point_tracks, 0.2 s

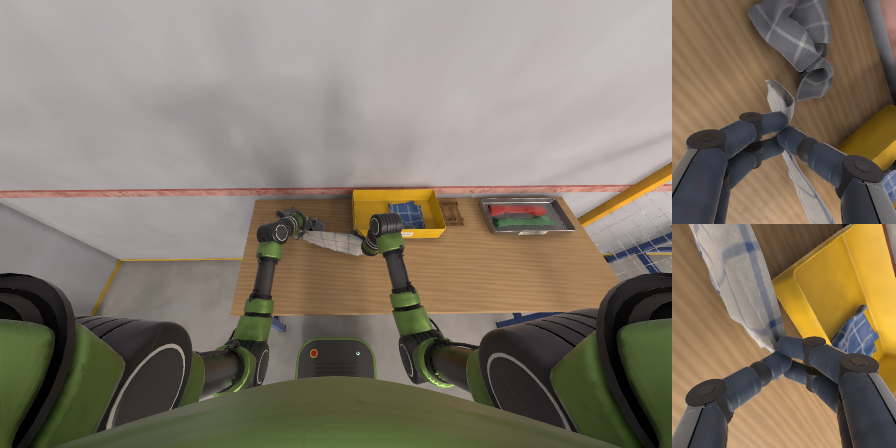R 133 69 892, 7 1 100, 44 -90 -2, 0, tips 0 -3 141, 12 4 143, -12 5 144. L -137 22 922, 7 21 98, 59 -80 13, 0, tips 0 3 141, 12 -6 144, -12 -5 144. Base. Head 0 58. Camera 978, 0 -53 -85
0: (371.0, 242.8, 0.773)
1: (367.2, 242.7, 0.893)
2: (369.4, 238.2, 0.892)
3: (0.000, -0.003, 0.141)
4: (0.012, 0.004, 0.143)
5: (-0.012, 0.005, 0.144)
10: (294.3, 222.0, 0.805)
11: (303.1, 226.3, 0.923)
12: (300.1, 230.2, 0.920)
13: (0.000, 0.003, 0.141)
14: (0.012, -0.006, 0.144)
15: (-0.012, -0.005, 0.144)
base: (0.000, 0.000, 0.000)
head: (-0.001, 1.014)

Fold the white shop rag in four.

0: (369.8, 251.1, 0.783)
1: (366.2, 250.3, 0.903)
2: (368.4, 245.9, 0.902)
3: (0.000, 0.016, 0.129)
4: (0.012, -0.010, 0.135)
5: (-0.012, -0.012, 0.135)
10: (294.1, 230.5, 0.815)
11: (302.8, 233.7, 0.933)
12: (299.9, 237.6, 0.931)
13: (0.000, -0.016, 0.129)
14: (0.012, 0.011, 0.136)
15: (-0.012, 0.011, 0.135)
